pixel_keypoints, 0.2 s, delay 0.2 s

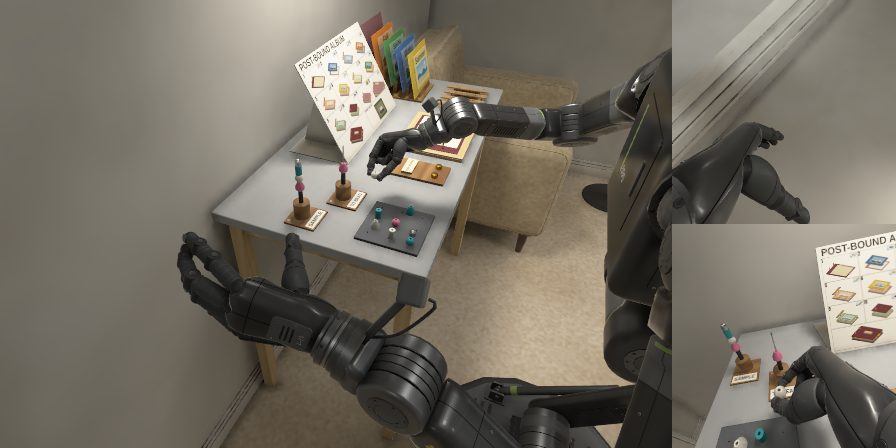R 95 -122 1031, -51 85 8, -68 -46 57, 6, tips 16 31 125, 16 60 126, 6 44 68, -10 41 60, -21 40 54. L -102 22 486, -41 -61 68, 86 -2 50, 96, tips 15 12 123, 21 -106 124, 4 -106 125, -13 -107 122, -28 -104 102. Base. Camera 662, -2 -77 -64

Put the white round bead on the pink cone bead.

R548308495525377497520373493t500506498i500495499m500500500r500500500l501500500 L442651501 B500500500
